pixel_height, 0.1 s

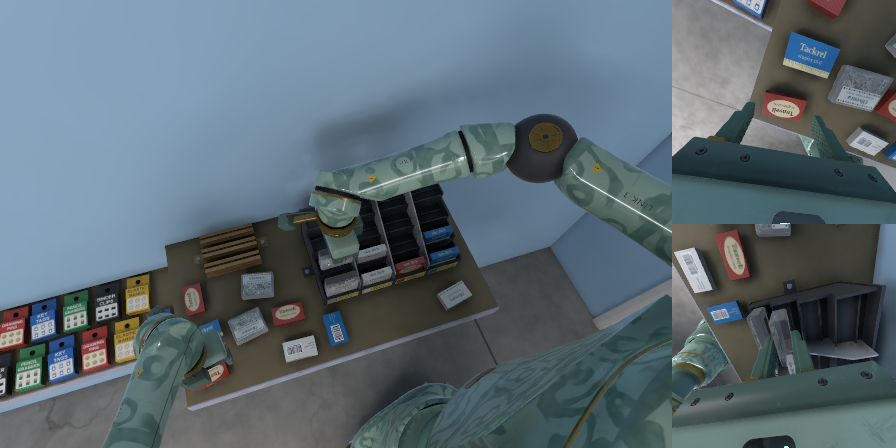R 18 752 354, 1 100 0, -31 1 95, 21. L -220 820 143, 0 100 1, 88 -1 47, 78. Base. Camera 869, 2 87 48, 100 -3 0

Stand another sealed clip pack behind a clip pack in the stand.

R335254098501500500496 L208371024501500500500 B500500500
